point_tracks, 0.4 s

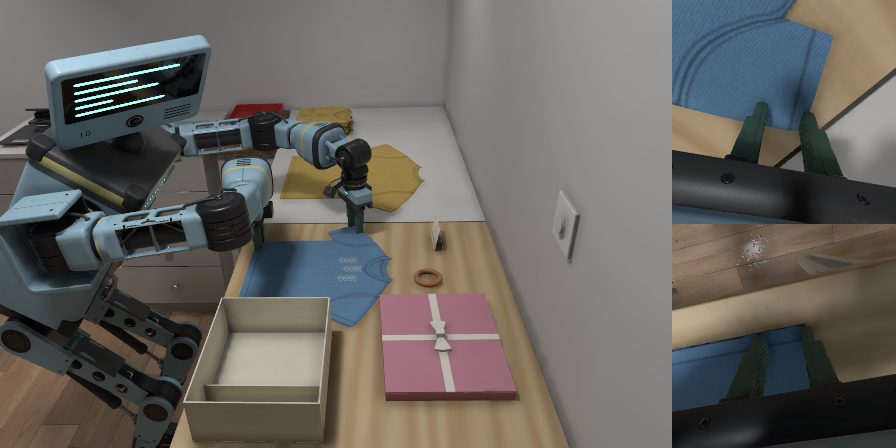R -202 46 1475, 4 87 50, 4 -50 87, 32. L 53 4 1528, 4 86 50, -45 -43 78, 32. Base. Camera 1581, -4 -87 -50
0: (253.1, 200.2, 1.416)
1: (256.9, 245.8, 1.453)
2: (259.9, 235.5, 1.498)
10: (353.3, 184.9, 1.468)
11: (349.9, 220.4, 1.549)
12: (359.0, 228.6, 1.508)
base: (0.000, 0.000, 0.000)

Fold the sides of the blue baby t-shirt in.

0: (253.3, 201.6, 1.417)
1: (257.1, 247.1, 1.455)
2: (260.1, 236.7, 1.500)
10: (353.3, 186.5, 1.471)
11: (349.9, 221.9, 1.551)
12: (359.0, 230.1, 1.510)
